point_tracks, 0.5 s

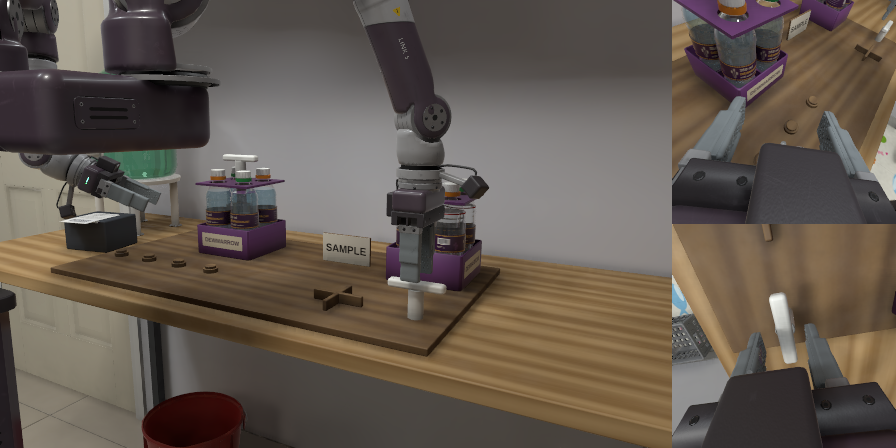R 122 68 806, 0 98 19, 48 -17 86, 44. L -387 -50 1101, 90 41 13, 6 19 -98, 80. Base. Camera 315, 0 -98 -20
0: (418.7, 188.6, 0.783)
1: (408.1, 273.4, 0.779)
2: (423.3, 263.2, 0.834)
10: (89.8, 174.1, 1.085)
11: (139.0, 202.5, 1.052)
12: (153.0, 195.3, 1.150)
base: (0.000, 0.000, 0.000)

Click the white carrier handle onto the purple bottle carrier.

0: (416.8, 219.2, 0.794)
1: (406.7, 303.0, 0.790)
2: (421.7, 290.8, 0.845)
10: (89.7, 174.2, 1.085)
11: (139.0, 202.5, 1.052)
12: (152.9, 195.3, 1.150)
